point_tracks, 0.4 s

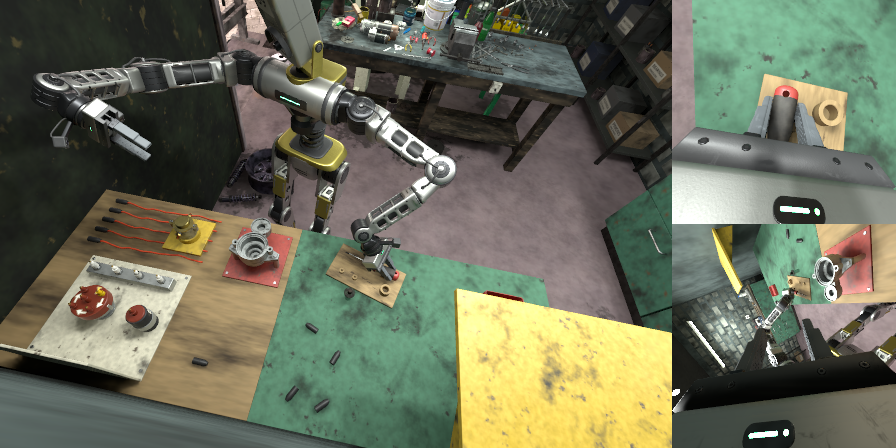R -462 -179 747, 79 53 31, -50 27 82, 50. L 186 167 1069, 51 70 50, -46 71 -53, 32. Base. Camera 996, 9 -55 -83
0: (91.3, 116.9, 0.710)
1: (142.7, 141.6, 0.718)
2: (142.8, 155.3, 0.776)
10: (373.3, 248.6, 1.009)
11: (386.3, 277.7, 1.055)
12: (391.9, 265.6, 1.083)
base: (0.000, 0.000, 0.000)

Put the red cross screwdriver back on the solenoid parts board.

0: (91.4, 116.8, 0.710)
1: (142.7, 141.5, 0.718)
2: (142.8, 155.2, 0.776)
10: (373.4, 248.6, 1.009)
11: (385.3, 279.9, 1.050)
12: (392.8, 263.6, 1.087)
